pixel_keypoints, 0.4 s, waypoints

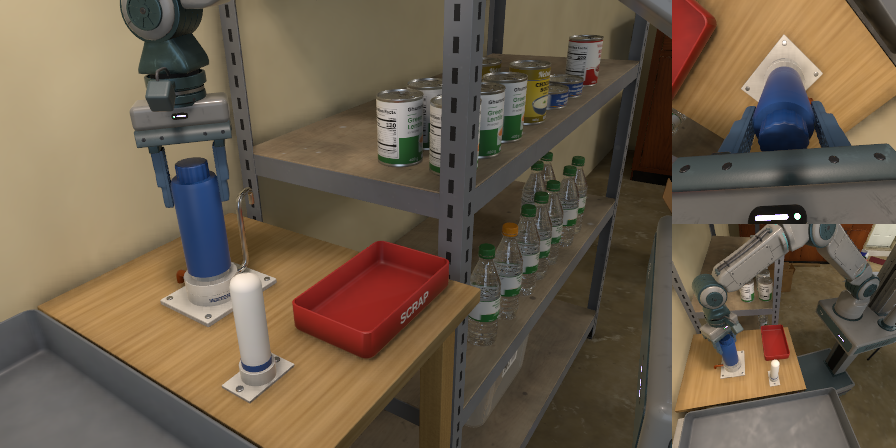R -179 -39 712, 6 90 43, -98 12 -12, 58. Base. Camera 418, -6 -90 -43

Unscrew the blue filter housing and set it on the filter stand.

R344308497387443497334452498 B500500500
